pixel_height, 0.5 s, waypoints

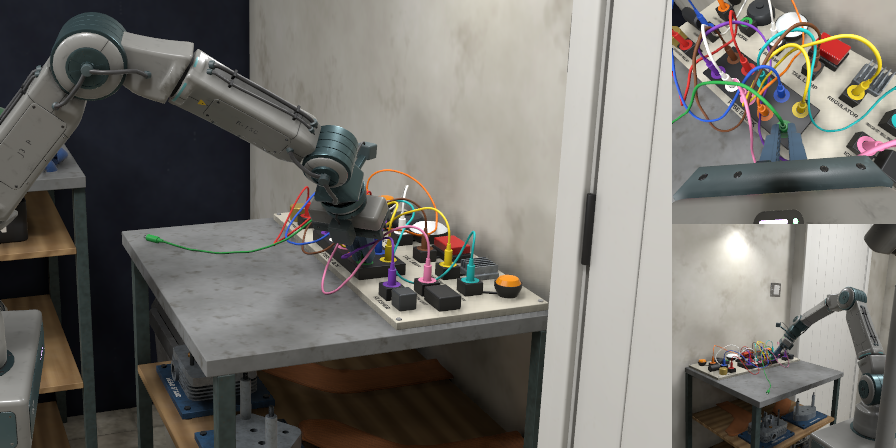R 52 555 1650, 24 81 53, 91 0 -41, 10. Base. Camera 606, 1 29 96, 100 -2 0

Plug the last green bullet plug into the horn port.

R361250054500500500515 B500500500
